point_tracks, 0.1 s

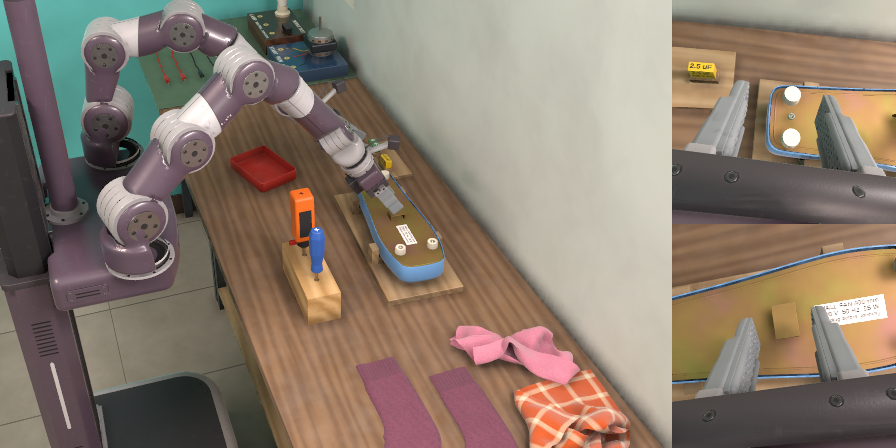R 120 -53 1871, 55 57 62, 29 57 -77, 46. L 61 -186 1983, 77 39 50, 22 58 -79, 58. Base. Camera 1206, 1 -80 -60
0: (360.9, 165.7, 1.797)
1: (384.9, 190.9, 1.896)
2: (395.0, 207.2, 1.846)
10: (321.0, 119.5, 1.923)
11: (365.4, 151.4, 1.952)
12: (357.4, 134.4, 2.014)
base: (0.000, 0.000, 0.000)

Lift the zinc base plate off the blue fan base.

0: (361.7, 166.5, 1.799)
1: (385.6, 191.7, 1.898)
2: (395.7, 207.9, 1.848)
10: (321.0, 119.5, 1.923)
11: (365.4, 151.4, 1.952)
12: (357.3, 134.4, 2.014)
